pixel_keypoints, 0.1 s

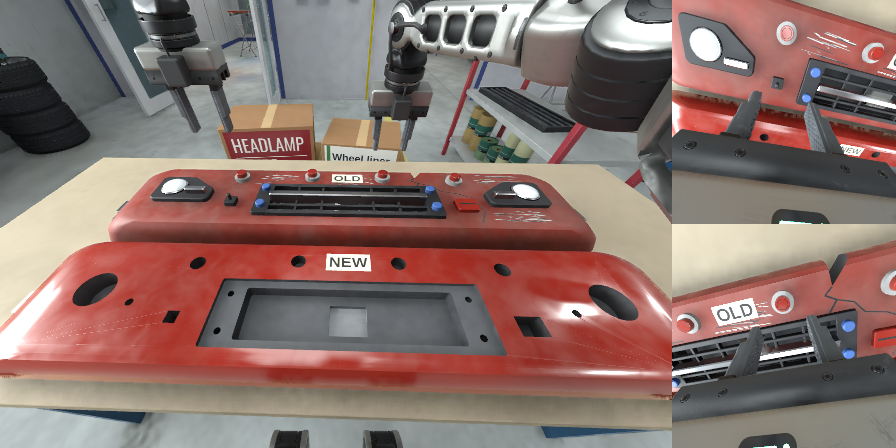R 122 -181 525, 0 62 78, 100 2 -2, 53. L -234 -187 434, 0 66 75, 100 1 -1, 53. Base. Head 0 45. Camera 348, 0 -71 -71

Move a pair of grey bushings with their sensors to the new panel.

R558324577533398564563399565 L359267637403366613369365613 B500500500
